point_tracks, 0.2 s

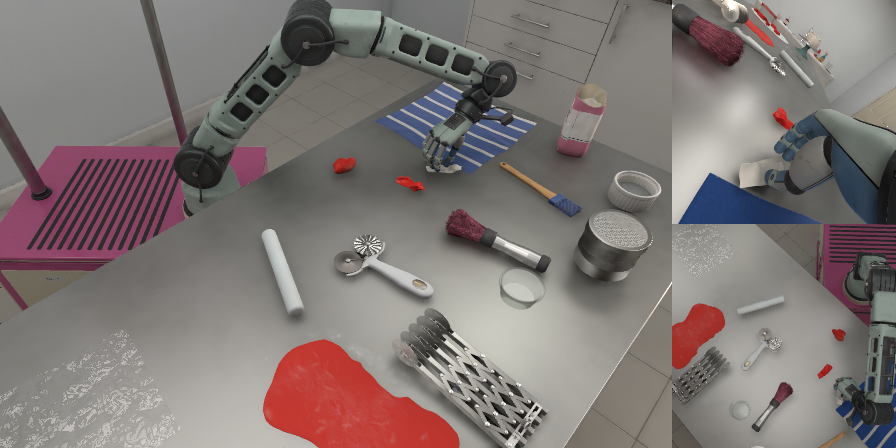R 245 -138 1104, -14 78 61, -80 28 -53, 20, tips 13 22 105, 18 56 105, 3 55 105, -11 55 102, -23 57 92. Camera 697, 0 -71 -71
0: (455.9, 116.1, 1.030)
1: (446.5, 161.6, 1.114)
2: (434.6, 165.2, 1.093)
3: (0.013, 0.022, 0.105)
4: (0.018, 0.056, 0.105)
5: (0.003, 0.055, 0.105)
6: (-0.011, 0.055, 0.102)
7: (-0.023, 0.057, 0.092)

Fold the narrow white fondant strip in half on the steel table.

0: (450.5, 120.0, 1.026)
1: (448.1, 161.6, 1.120)
2: (432.1, 168.9, 1.096)
3: (0.013, 0.011, 0.106)
4: (0.018, 0.056, 0.106)
5: (0.003, 0.055, 0.106)
